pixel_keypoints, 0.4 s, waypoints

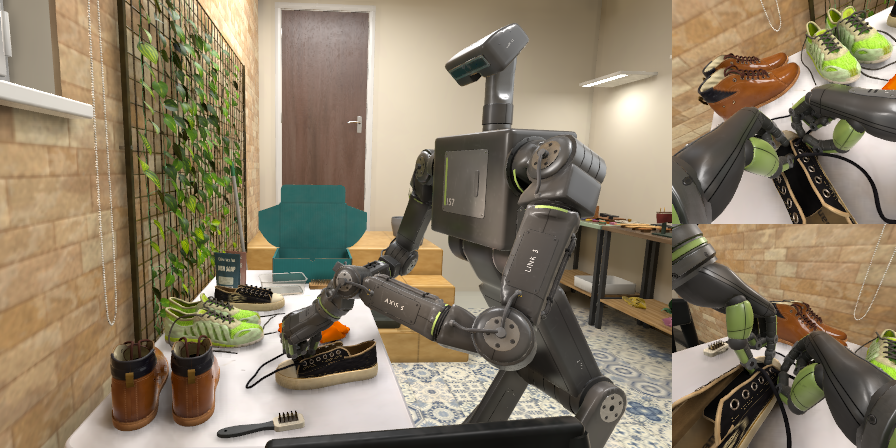R -93 297 947, -13 83 -55, -86 -37 -36, 0, tips 18 38 106, 19 52 108, 7 44 67, -10 42 59, -21 41 53. L -76 288 915, -3 91 41, 100 0 7, 5, tips 14 -33 125, 16 -61 125, 6 -44 74, -10 -40 66, -22 -39 59. Base. Camera 467, 2 -99 -13

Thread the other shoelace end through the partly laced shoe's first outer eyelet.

R467621500462696498455693498t500503498i501497498m500500500r500500500l500500500 L464626500473693500458693500t500500500i500500500m500500500r500500500l500500500 B500500500
